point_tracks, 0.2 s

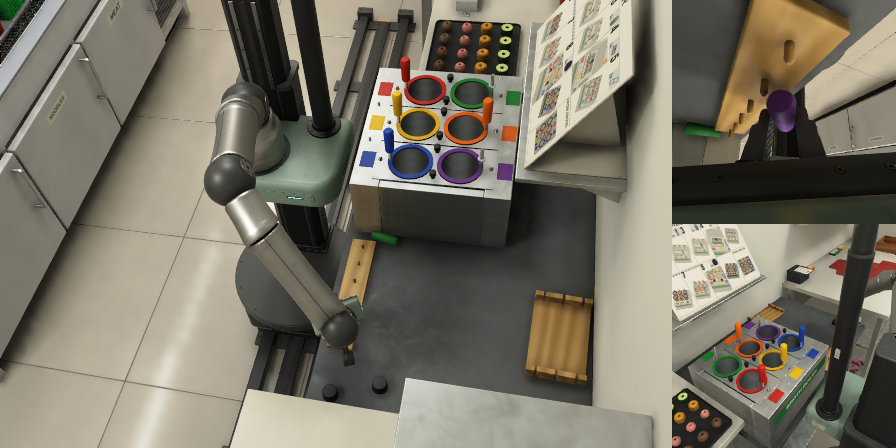R -2 190 1681, -4 -8 100, -94 34 -1, 21. Base. Camera 1501, -11 -59 -80
0: (336.4, 316.8, 1.561)
1: (342.6, 303.0, 1.681)
2: (325.6, 309.2, 1.681)
base: (0.000, 0.000, 0.000)

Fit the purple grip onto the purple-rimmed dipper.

0: (334.5, 302.1, 1.526)
1: (337.5, 293.8, 1.647)
2: (329.1, 297.0, 1.646)
